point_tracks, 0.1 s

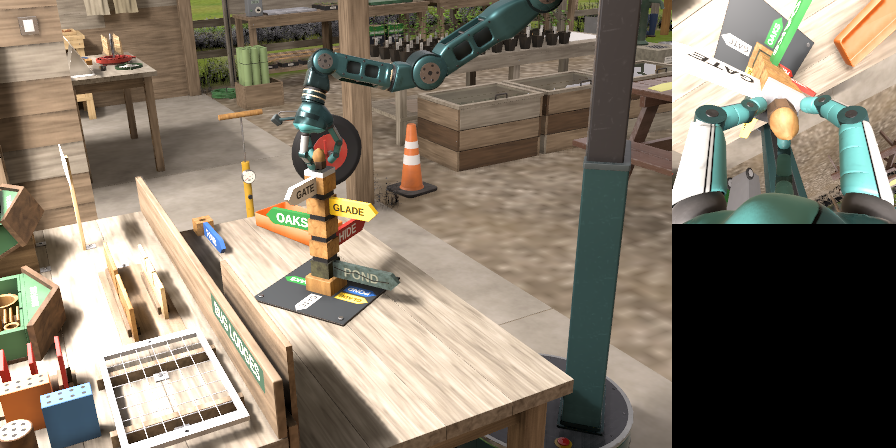R -45 -168 1788, 11 82 56, 51 -53 68, 46, tips 0 -32 152, 27 15 152, -27 15 152. Base. Camera 892, -5 -93 -38
0: (311.7, 115.6, 1.720)
1: (310.8, 163.8, 1.766)
2: (324.1, 151.9, 1.810)
3: (0.000, -0.032, 0.152)
4: (0.027, 0.015, 0.152)
5: (-0.027, 0.015, 0.152)
base: (0.000, 0.000, 0.000)

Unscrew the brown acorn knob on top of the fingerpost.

0: (308.2, 115.4, 1.724)
1: (307.2, 162.9, 1.774)
2: (327.7, 152.8, 1.801)
3: (0.000, -0.031, 0.152)
4: (0.026, 0.015, 0.152)
